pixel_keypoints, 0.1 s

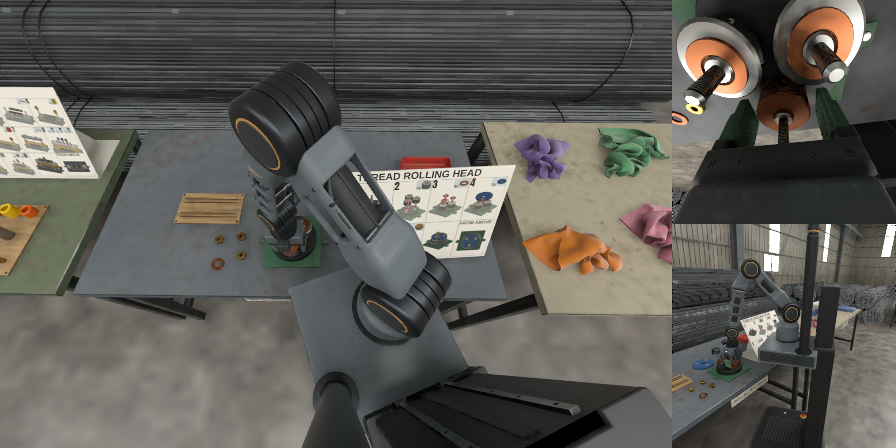R -137 60 788, 0 46 89, 100 2 -1, 72. Base. Head -20 63. Camera 800, 0 -46 -89

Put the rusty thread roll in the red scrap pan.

R446501502445528501461529502 B500500500 E500499
